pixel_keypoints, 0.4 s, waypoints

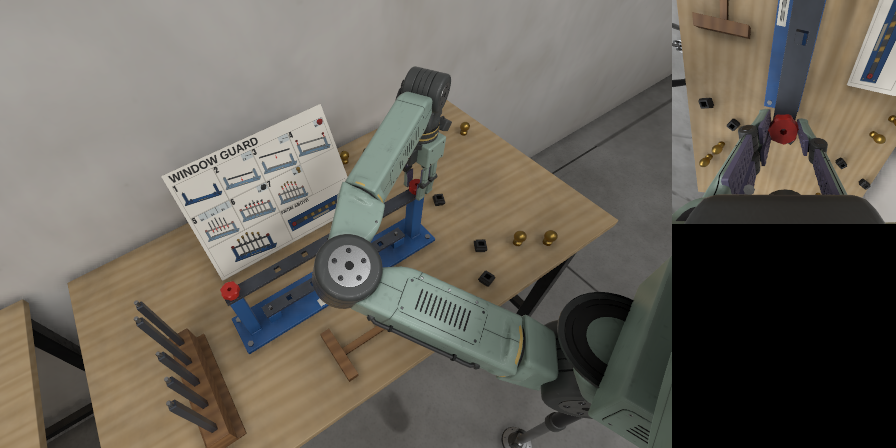R 182 -90 893, 9 60 80, -67 -55 49, 33. Base. Camera 874, -9 -60 -80

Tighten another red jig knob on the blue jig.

R584379499580445507579434491 B500500500
